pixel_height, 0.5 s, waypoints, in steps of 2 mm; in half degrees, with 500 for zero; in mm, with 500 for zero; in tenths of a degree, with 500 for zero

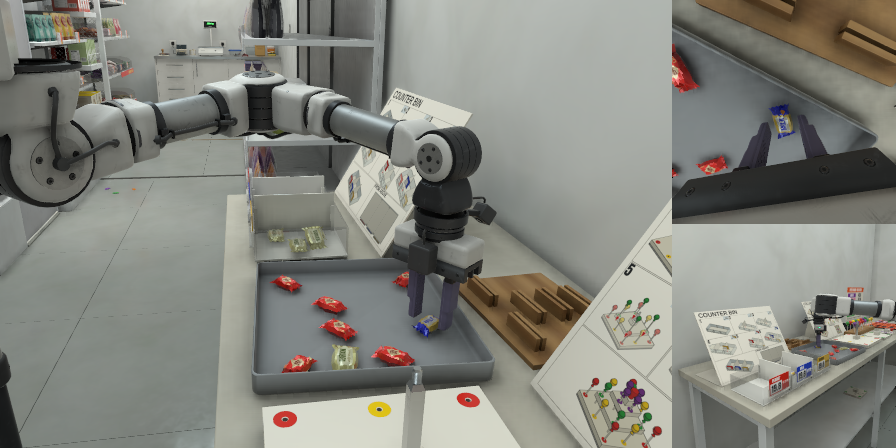R 137 367 644, -1 100 0, 73 1 -68, 38. Base. Camera 1247, 1 35 94, 100 -2 0

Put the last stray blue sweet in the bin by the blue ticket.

R428320435500500500486 B500500500
